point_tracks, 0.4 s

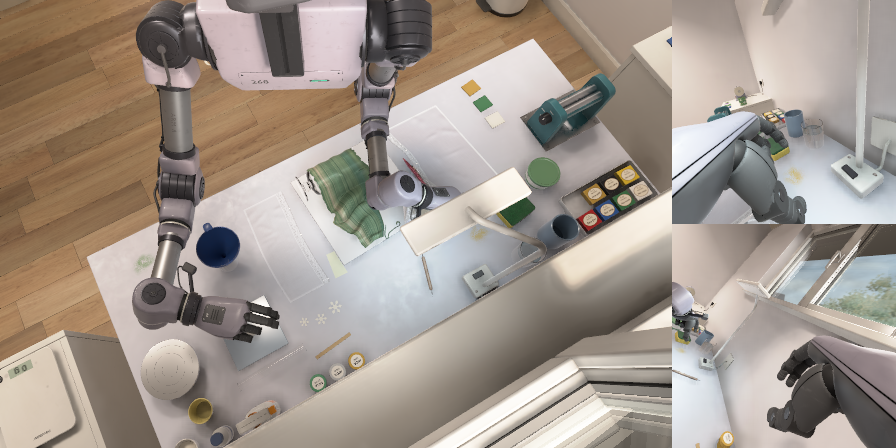R -149 199 958, 60 37 71, 78 -6 -63, 37, tips 15 21 124, 23 73 125, 5 73 126, -11 40 66, -27 38 59. L 318 -1 1215, 36 59 73, -91 39 14, 46, tips 15 -6 122, 24 -89 125, 5 -44 74, -11 -40 66, -27 -38 60. Base. Camera 1298, 0 -31 -95
0: (218.7, 304.1, 0.873)
1: (254.4, 317.0, 0.976)
2: (273.0, 318.9, 0.940)
3: (0.015, 0.021, 0.124)
4: (0.023, 0.073, 0.125)
5: (0.005, 0.073, 0.126)
6: (-0.011, 0.040, 0.066)
7: (-0.027, 0.038, 0.059)
10: (446.5, 194.2, 1.128)
11: (443.1, 227.5, 1.220)
12: (466.5, 217.8, 1.211)
13: (0.015, -0.006, 0.122)
14: (0.024, -0.089, 0.125)
15: (0.005, -0.044, 0.074)
16: (-0.011, -0.040, 0.066)
17: (-0.027, -0.038, 0.060)
base: (0.000, 0.000, 0.000)

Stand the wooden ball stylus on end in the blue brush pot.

0: (218.5, 304.2, 0.873)
1: (254.3, 317.0, 0.976)
2: (272.9, 318.9, 0.940)
4: (0.023, 0.072, 0.125)
5: (0.005, 0.073, 0.125)
10: (440.0, 203.5, 1.150)
11: (434.1, 235.5, 1.242)
12: (454.1, 227.1, 1.241)
13: (0.015, -0.011, 0.114)
14: (0.024, -0.085, 0.119)
15: (0.005, -0.044, 0.075)
16: (-0.011, -0.040, 0.067)
